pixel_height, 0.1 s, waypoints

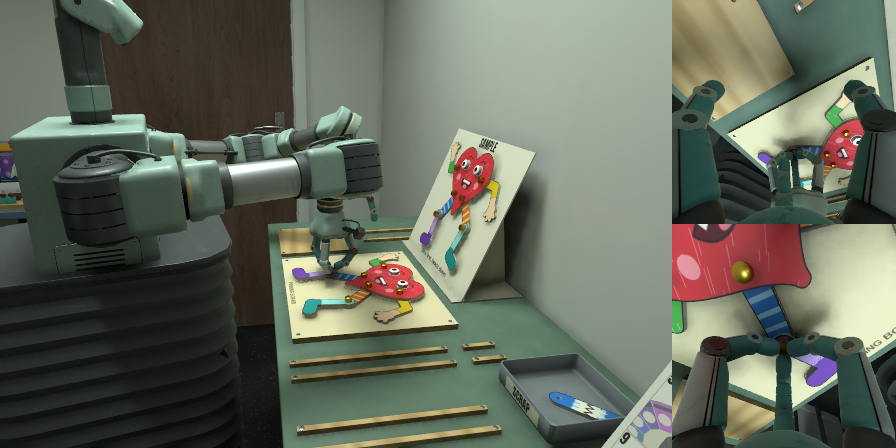R -14 461 1029, 0 100 2, -97 1 -26, 9, tips 0 -14 132, 11 6 132, -10 5 132. L 19 381 1179, 0 100 0, 99 0 15, 142, tips 0 79 146, 68 -39 147, -68 -39 147. Base. Camera 477, 0 32 95, 100 0 0

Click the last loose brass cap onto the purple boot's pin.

R330269015500500500516t500493500i507504500m492505500 L343217096500500500499t500500500i500500500m500500500 B500500500
